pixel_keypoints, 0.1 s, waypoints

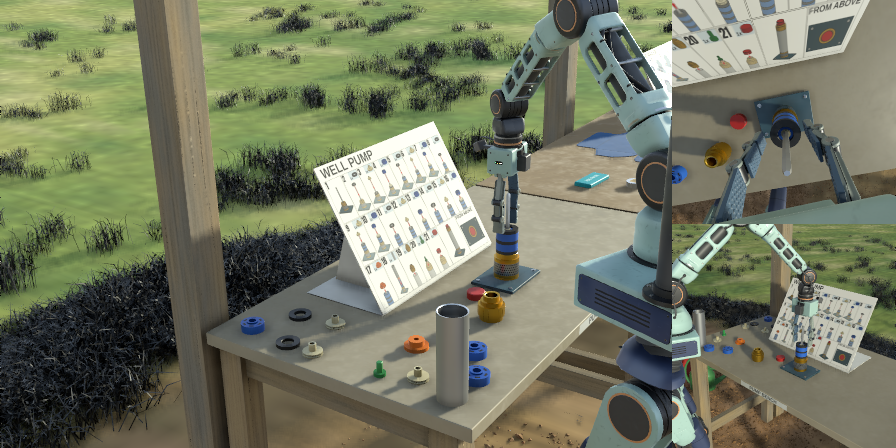R 400 -10 1987, 4 94 35, 56 -31 77, 66. Base. Camera 1656, -4 -94 -35

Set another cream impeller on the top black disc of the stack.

R635398464626481464641465466 B500501500
